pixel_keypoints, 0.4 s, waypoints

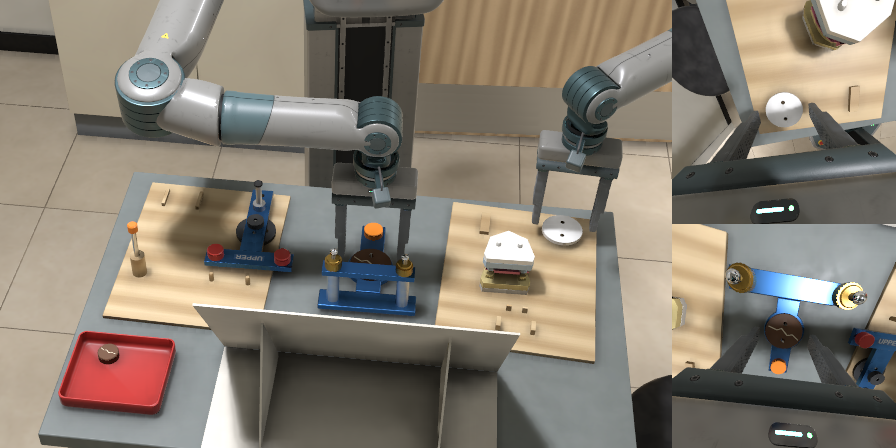R 57 42 1822, -2 71 70, -100 -7 5, 84. L 385 -9 1885, -2 72 69, -98 -13 11, 84. Base. Camera 1342, 1 -72 -69

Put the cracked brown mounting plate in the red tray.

R537474507566557506502550506 L738410500695484500757496500 B500500500
